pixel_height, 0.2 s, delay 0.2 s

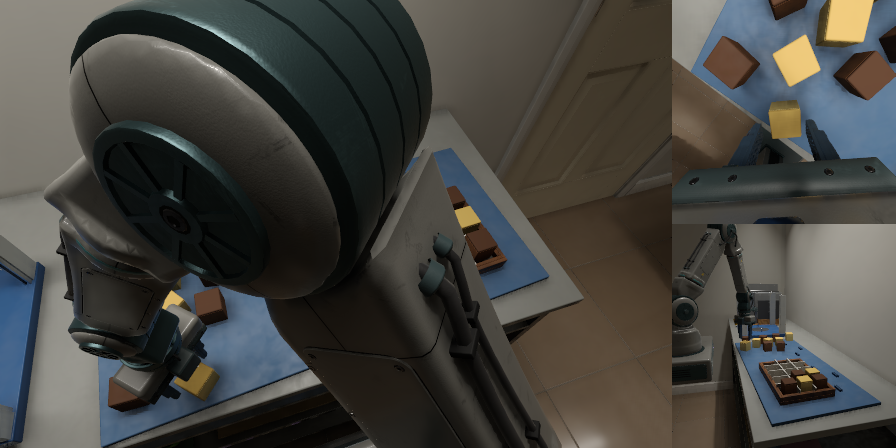R -219 607 151, 0 100 0, 44 0 90, 54. Base. Camera 696, 1 82 57, 100 -1 0

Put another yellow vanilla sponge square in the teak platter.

R187371083500500500497 B500500500
